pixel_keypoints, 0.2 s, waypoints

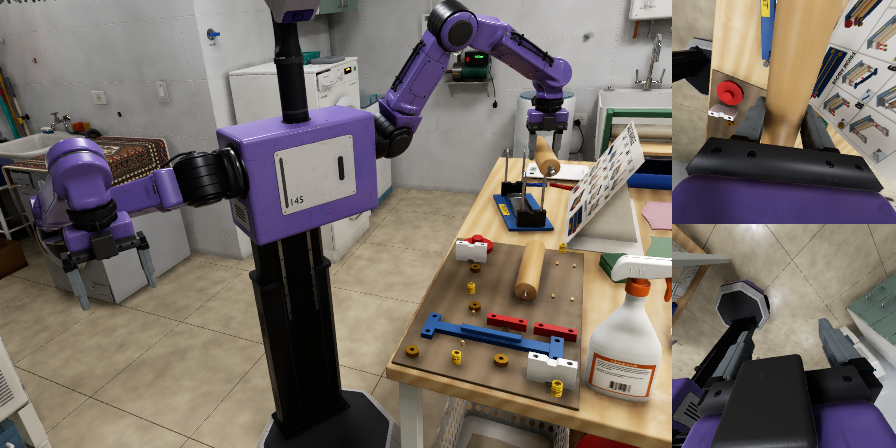R -362 109 779, 8 91 42, -85 28 -44, 94. L 569 -190 1284, 8 91 41, 97 3 -25, 49. Base. Camera 661, -9 -91 -42

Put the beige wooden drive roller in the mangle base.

R262498500 L701323554708385555686386551
